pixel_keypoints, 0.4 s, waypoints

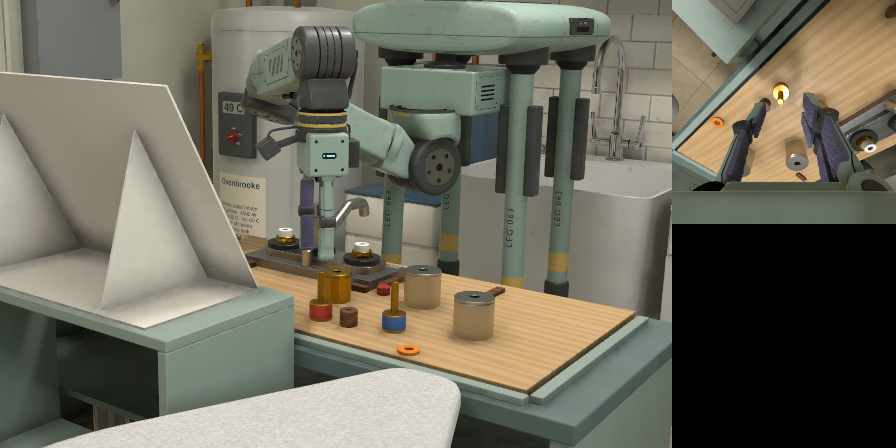R -20 23 1238, -1 97 22, -23 -22 95, 47. Camera 412, 2 -98 -22

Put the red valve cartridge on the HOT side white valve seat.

R485484511490626510478604510
